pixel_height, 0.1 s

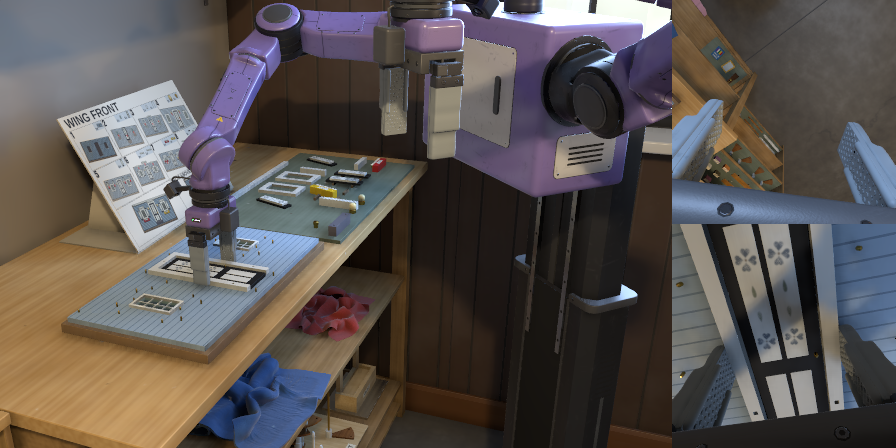R -219 558 1190, 0 100 0, 37 0 93, 83. L 85 204 769, 0 100 0, 39 0 -92, 94. Base. Camera 600, 0 37 93, 100 1 0

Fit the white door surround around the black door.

R214267041500500500510 L415133396 B500500500
